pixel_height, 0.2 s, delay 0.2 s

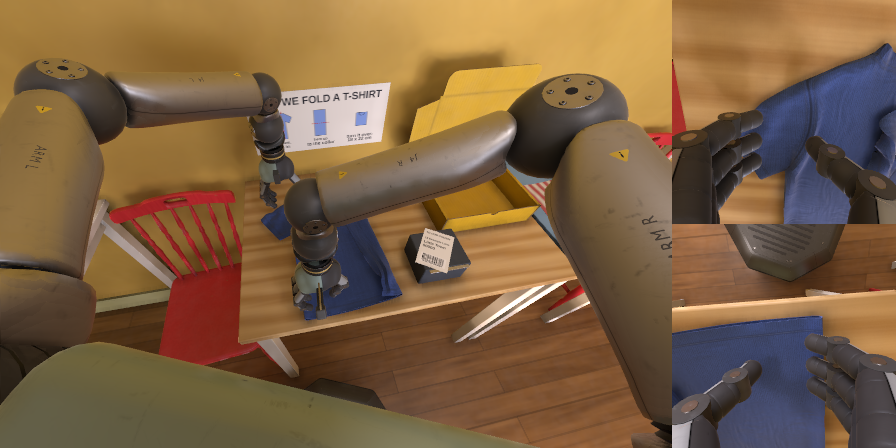R -36 569 239, -1 100 0, -98 -1 -19, 40, tips 0 -30 145, 23 28 147, 0 28 147, -23 28 147. L -156 552 535, 0 100 0, 98 0 18, 40, tips 0 29 145, 23 -28 146, 0 -28 146, -23 -28 146. Base. Head 11 52. Camera 624, 0 79 62, 100 0 0

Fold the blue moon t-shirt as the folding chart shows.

R315299039500500500501t500500500i500500500m500500500r500500501 L275207048500500500501t500501500i500500500m500500500r500500501 B500500500 E499500
